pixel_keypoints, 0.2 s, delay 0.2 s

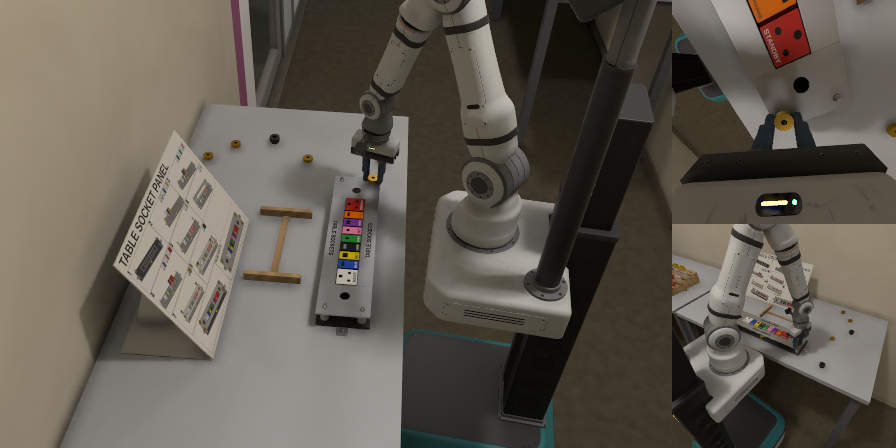R 95 -119 1724, -2 74 68, -92 -27 28, 26. Base. Camera 1145, 1 -73 -68

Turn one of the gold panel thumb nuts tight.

R539371500537435496534421505 B500500500
